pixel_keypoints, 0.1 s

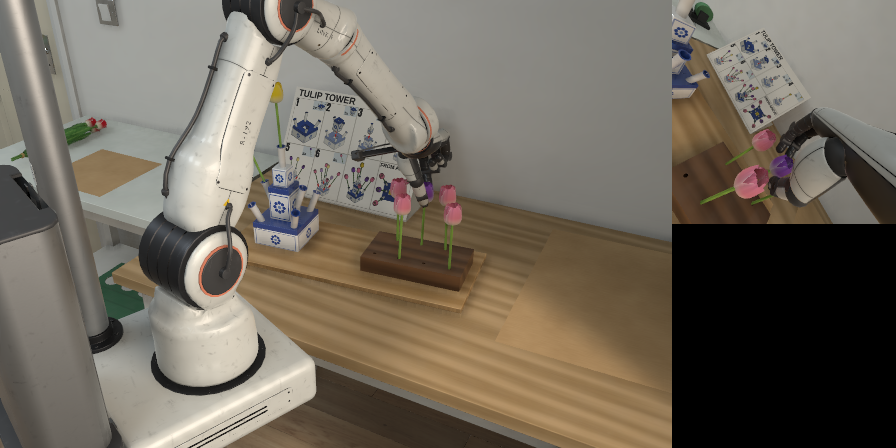R 191 -77 1478, 27 73 63, 5 -66 75, 44, tips 21 34 177, 34 100 178, 9 100 178, -14 57 94, -30 55 85. Base. Camera 850, -2 -87 -49

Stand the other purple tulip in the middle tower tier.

R574383500585458506584440495t500512500i500488500m500488500r500500499l500500500
